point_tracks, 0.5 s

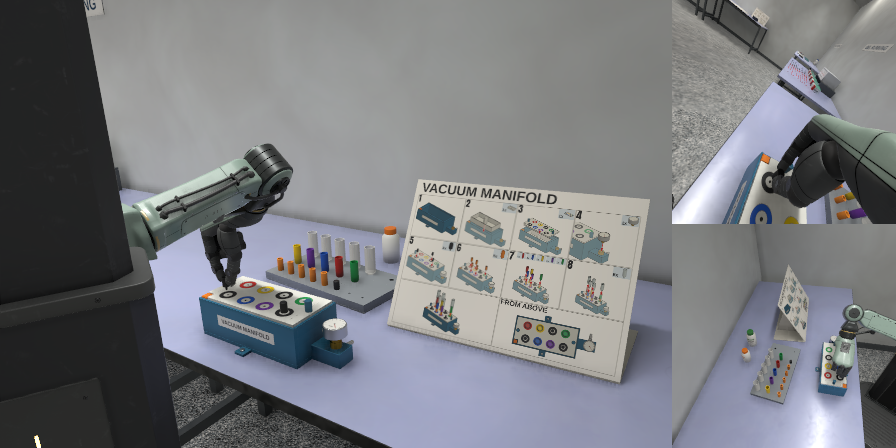R -214 99 1106, 1 94 35, -70 -24 67, 0, tips 20 42 148, 22 69 150, 8 54 76, -13 52 67. Base. Camera 545, -6 -95 -31
0: (219.7, 216.1, 1.063)
1: (227.9, 275.7, 1.099)
2: (221.9, 272.6, 1.113)
3: (0.020, 0.042, 0.148)
4: (0.022, 0.069, 0.150)
5: (0.008, 0.054, 0.076)
6: (-0.013, 0.052, 0.067)
base: (0.000, 0.000, 0.000)

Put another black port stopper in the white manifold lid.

0: (220.7, 219.0, 1.067)
1: (229.0, 278.5, 1.102)
2: (223.1, 275.4, 1.115)
3: (0.021, 0.056, 0.143)
4: (0.024, 0.055, 0.145)
